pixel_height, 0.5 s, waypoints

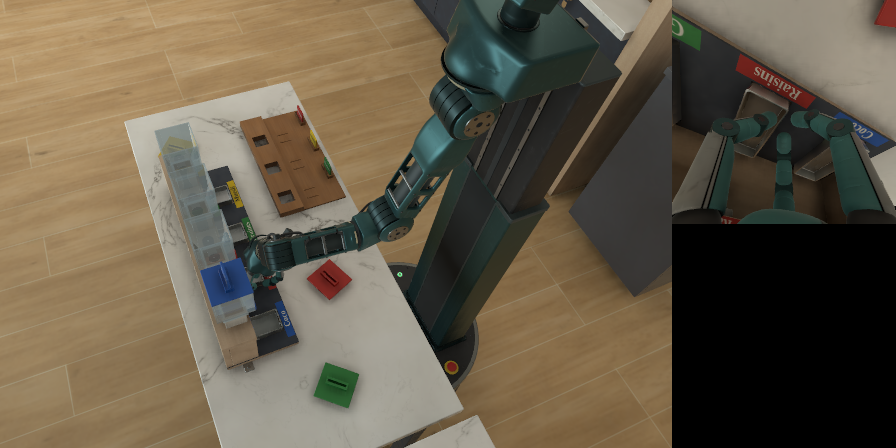R -119 1296 675, -16 99 -5, 38 1 -92, 21, tips 0 -19 153, 16 9 152, -16 9 152. Base. Camera 1347, 5 83 55, 100 -6 0

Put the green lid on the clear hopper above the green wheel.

R260279059500500500506t500495500i504502500m496503500 B500500500
